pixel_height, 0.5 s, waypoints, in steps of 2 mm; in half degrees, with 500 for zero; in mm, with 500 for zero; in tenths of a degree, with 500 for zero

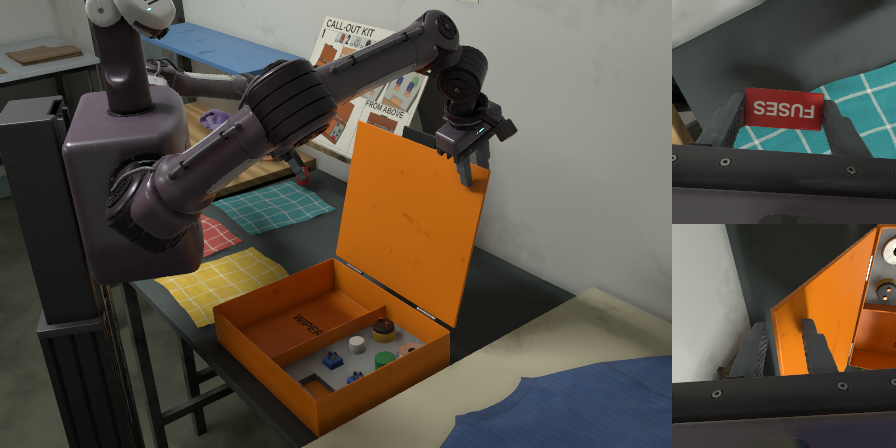R 210 512 1181, 17 93 33, -76 34 -56, 32. L -142 808 1938, 47 88 4, 8 0 -100, 70. Base. Camera 1646, -2 45 89, 100 6 0

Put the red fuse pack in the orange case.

R474171567500500500499 L264179427500520501498 B500500500
